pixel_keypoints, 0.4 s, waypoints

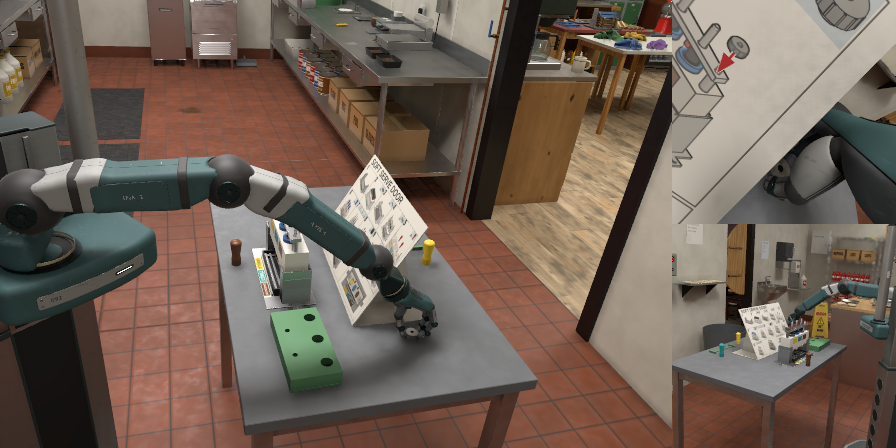R 177 250 1321, -7 87 48, 98 -3 20, 23, tips 15 27 124, 21 66 126, 4 66 125. Base. Camera 1714, 7 -87 -49

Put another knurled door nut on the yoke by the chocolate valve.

R590516446576587450589586448t501509498i500493498m500498499 B500500500
